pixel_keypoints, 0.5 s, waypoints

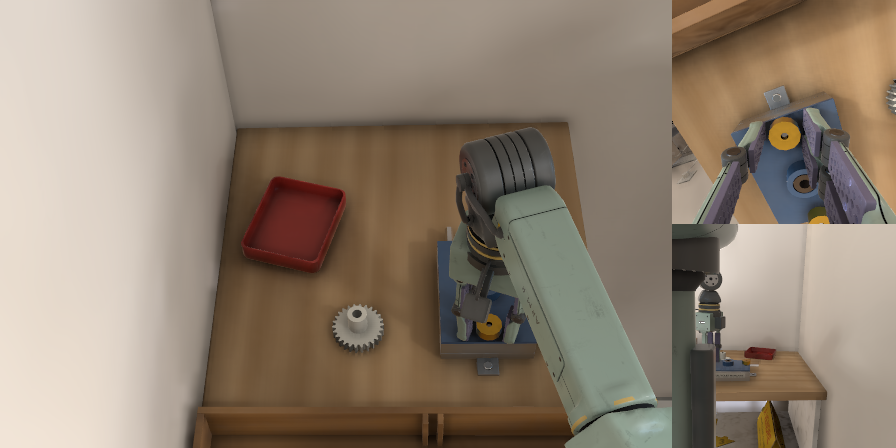R 167 105 1099, 6 62 78, -92 -27 28, 34. Camera 992, -6 -62 -78

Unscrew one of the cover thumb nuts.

R659544500653675491650613508
